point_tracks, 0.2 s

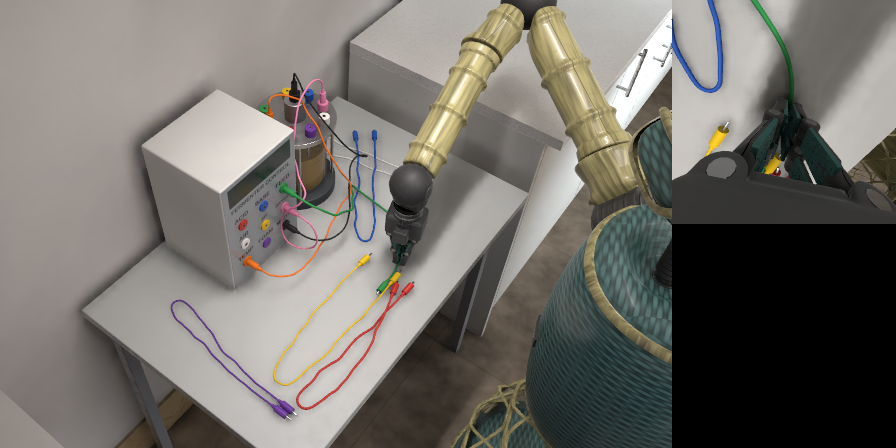R 150 63 1607, 0 61 79, 93 28 -22, 4. Base. Camera 1283, 2 -65 -76
0: (405.6, 218.3, 1.511)
1: (396.2, 249.4, 1.609)
2: (406.5, 252.5, 1.604)
base: (0.000, 0.000, 0.000)

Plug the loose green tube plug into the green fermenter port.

0: (407.3, 211.8, 1.512)
1: (398.6, 243.5, 1.609)
2: (407.2, 246.1, 1.605)
